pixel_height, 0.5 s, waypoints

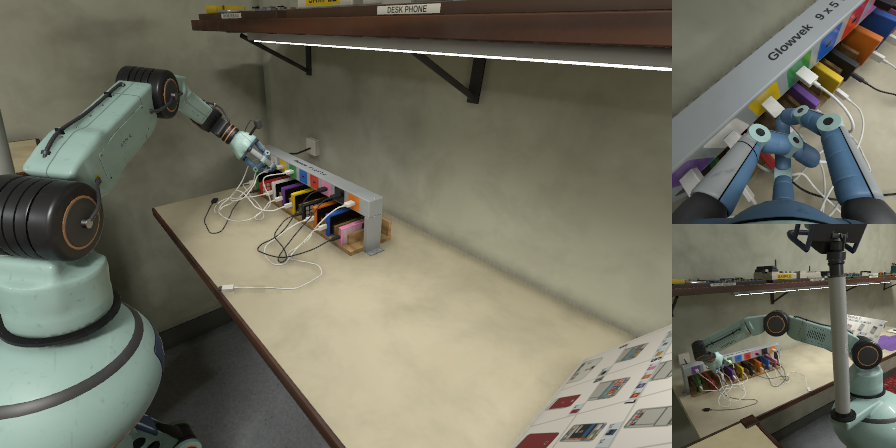R -201 404 1171, 78 63 -3, -41 47 -78, 10, tips 0 29 103, 5 1 142, -5 1 142. Base. Camera 536, 0 46 89, 100 -1 0

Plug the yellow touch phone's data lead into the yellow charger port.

R273167130500500500508t500501500i507507505m493506504 B500500500
